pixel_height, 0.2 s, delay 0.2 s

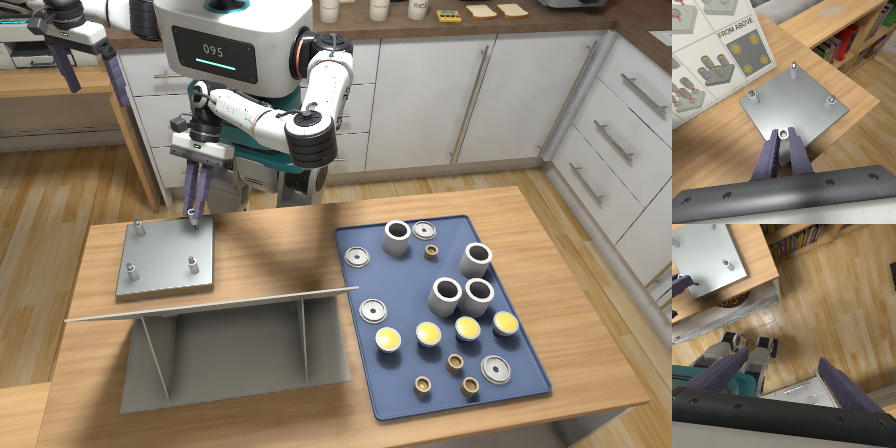R -529 605 916, 0 100 0, -93 0 35, 128. L -291 755 687, -19 82 -53, -94 0 35, 17. Base. Camera 837, 3 75 66, 100 -5 0

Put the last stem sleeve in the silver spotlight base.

L194218057500500500492 B500500500
